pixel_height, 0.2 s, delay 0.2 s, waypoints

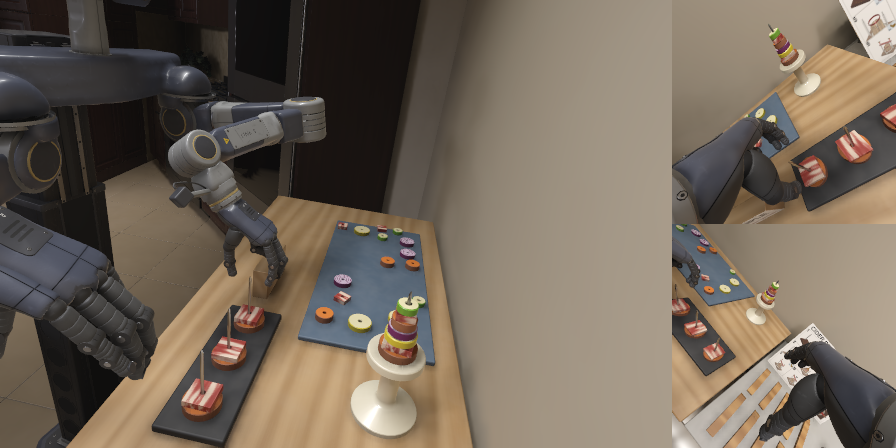R -199 269 268, 0 100 1, 98 0 18, 96, tips 15 -12 123, 21 106 124, 4 106 125, -13 107 122, -28 104 102. L -107 412 635, 0 100 0, -99 0 15, 57, tips 15 -11 124, 24 -82 125, 7 -83 125, -10 -40 62, -22 -39 56. Base. Camera 542, 5 42 91, 99 -12 0

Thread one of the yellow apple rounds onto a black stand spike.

R069347273500500500500 L276240169500501500501t500501500i500500500m500500500r500500502l501500503 B500500500
